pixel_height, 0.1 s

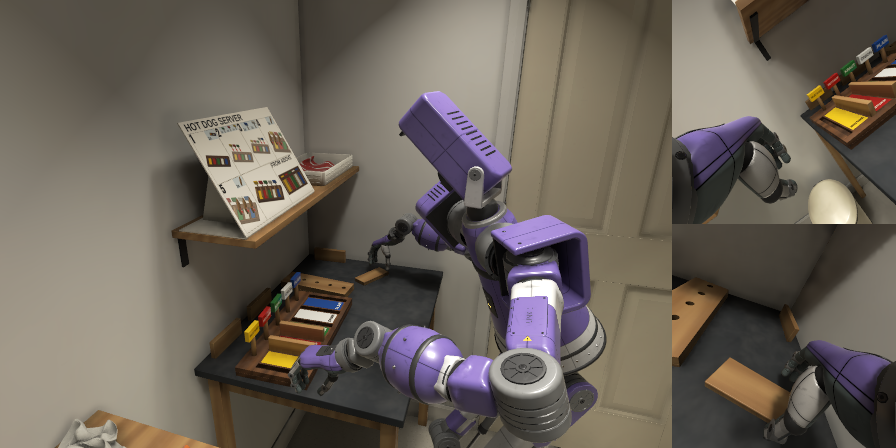R 160 743 1560, -8 99 -7, -66 0 75, 70, tips 15 4 125, 21 89 126, 4 89 126, -13 90 122. L -62 650 758, -23 97 11, 88 26 -39, 25, tips 15 -27 124, 21 -67 125, 4 -67 126, -13 -67 122. Base. Camera 792, -1 34 94, 100 2 0

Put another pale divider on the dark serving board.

R378265044t500501500i500500500m500500500r500500500 L312384142500500500501t500500500i500501500m500500500 B500500500
